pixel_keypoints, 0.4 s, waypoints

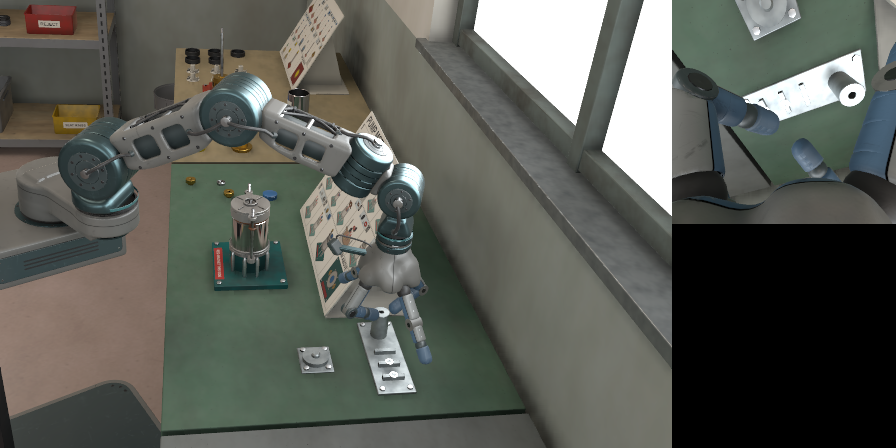R 79 171 1347, -9 86 51, 85 -20 49, 24, tips 0 -19 128, 124 0 138, 0 24 128, -124 0 138. Base. Camera 919, 8 -86 -50

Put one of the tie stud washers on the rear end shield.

R562598520548684522560677516t500503498i500500500m500490496r500500500 B500500500
